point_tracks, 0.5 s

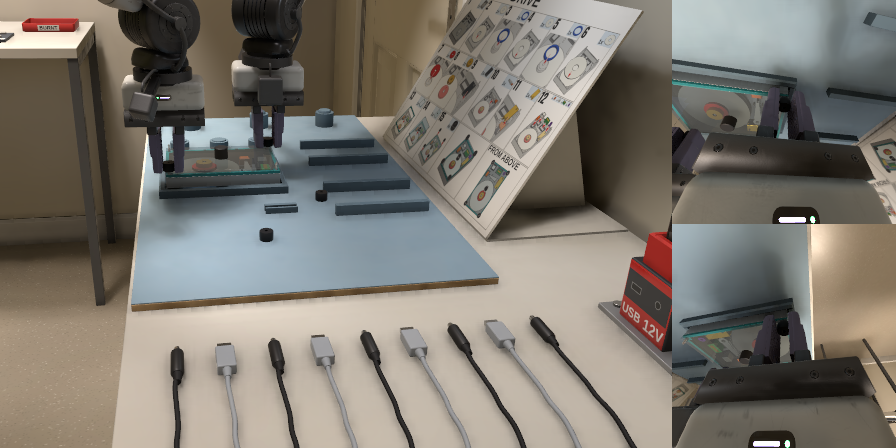R -213 -82 896, -3 92 40, -98 4 -18, 15. L -98 -125 1007, -4 92 40, 98 -4 19, 15. Base. Camera 347, 3 -92 -40
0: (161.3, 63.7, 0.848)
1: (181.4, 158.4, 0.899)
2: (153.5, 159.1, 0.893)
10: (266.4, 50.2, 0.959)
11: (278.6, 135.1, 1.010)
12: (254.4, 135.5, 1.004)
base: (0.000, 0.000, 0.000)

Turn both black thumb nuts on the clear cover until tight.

0: (161.1, 63.7, 0.848)
1: (187.2, 158.1, 0.900)
2: (147.3, 159.3, 0.891)
10: (266.3, 50.0, 0.960)
11: (283.7, 134.8, 1.012)
12: (249.0, 135.4, 1.003)
